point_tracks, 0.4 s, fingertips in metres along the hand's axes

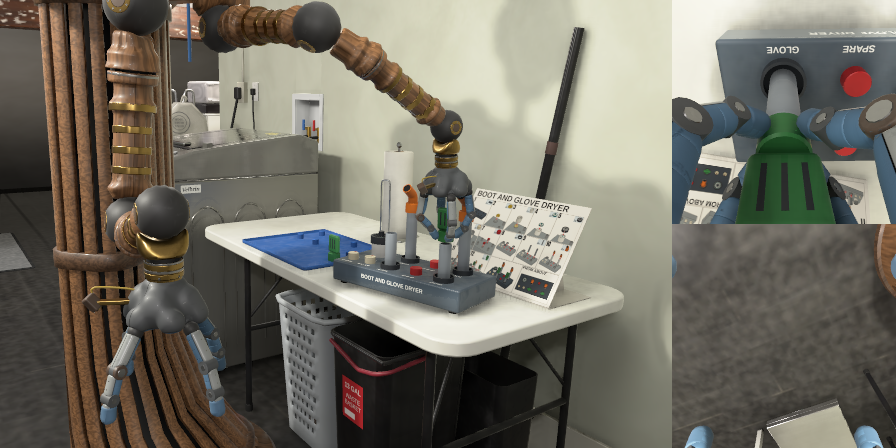R -268 258 973, -2 98 21, 58 -16 80, 195, tips 0 -110 179, 109 0 179, 0 109 179, -109 0 179. L 292 24 1608, 5 96 28, -100 6 -3, 34, tips 0 27 177, 27 0 177, 0 -26 176, -26 0 177. Base. Camera 547, 2 -98 -20
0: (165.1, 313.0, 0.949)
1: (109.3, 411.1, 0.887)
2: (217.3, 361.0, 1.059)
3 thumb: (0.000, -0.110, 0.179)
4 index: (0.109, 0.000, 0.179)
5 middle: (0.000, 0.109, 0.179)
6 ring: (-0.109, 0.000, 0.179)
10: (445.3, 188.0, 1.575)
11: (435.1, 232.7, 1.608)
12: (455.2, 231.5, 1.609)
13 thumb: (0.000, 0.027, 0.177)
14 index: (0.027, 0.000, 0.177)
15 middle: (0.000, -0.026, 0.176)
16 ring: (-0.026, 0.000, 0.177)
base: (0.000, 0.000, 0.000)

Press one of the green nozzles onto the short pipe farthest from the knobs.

0: (165.2, 312.9, 0.949)
1: (109.5, 411.0, 0.887)
2: (217.4, 361.0, 1.060)
10: (445.7, 195.9, 1.581)
11: (437.7, 240.1, 1.614)
12: (452.2, 239.6, 1.614)
13 thumb: (0.000, 0.004, 0.164)
14 index: (-0.009, -0.001, 0.154)
15 middle: (0.000, 0.007, 0.156)
16 ring: (0.009, 0.000, 0.155)
